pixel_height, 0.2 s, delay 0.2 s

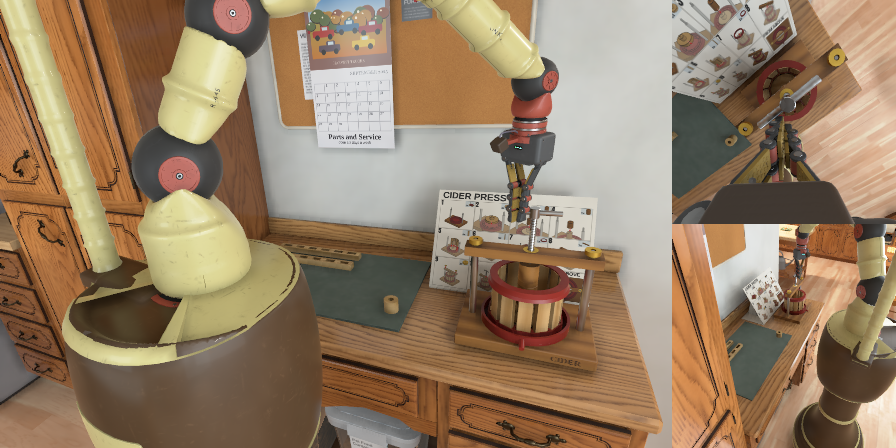R 369 368 837, -2 100 1, 49 2 -87, 0. Base. Camera 699, -4 39 92, 100 9 0

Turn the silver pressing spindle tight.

R523203329500500500500 B500500500
